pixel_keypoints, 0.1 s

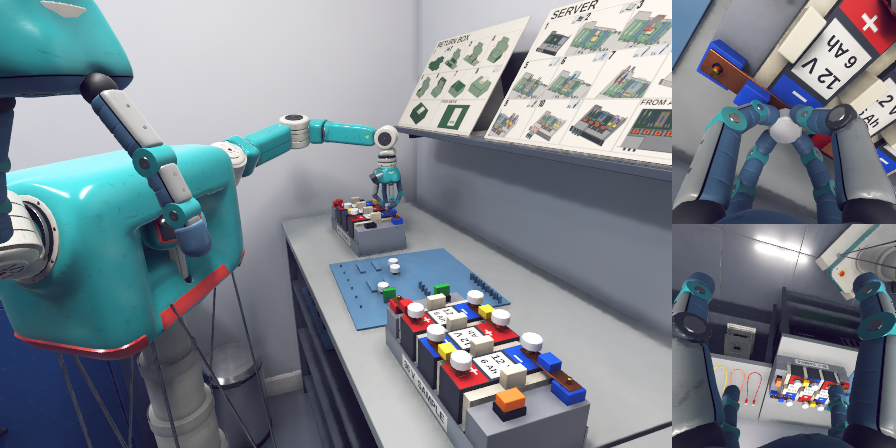R -145 4 220, 6 94 33, 27 -33 90, 126, tips 0 -73 123, 72 0 123, 0 72 123, -72 0 123. L 170 -64 1235, 7 94 33, -98 12 -14, 19, tips 0 16 123, 14 0 123, 0 -17 123, -18 0 123. Base. Camera 1341, -7 -94 -32

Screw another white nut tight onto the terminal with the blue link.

R180158500i500500500m500500500r500500500 L550415500547470500554468500t500474482i466500472m500537471r537500473 B500500500
